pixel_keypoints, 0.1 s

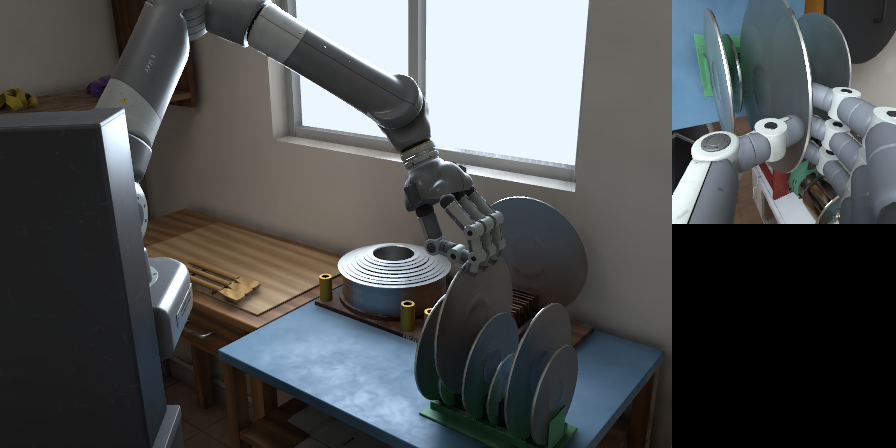R 213 62 1111, 40 91 -1, 63 -29 -72, 0, tips 0 6 166, 30 27 177, 0 26 177, -30 26 177. Base. Camera 721, -4 -94 -34

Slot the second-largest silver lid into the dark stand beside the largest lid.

R600416490625519490635514490t500502499i500495498m500494498r500494498 B500500500
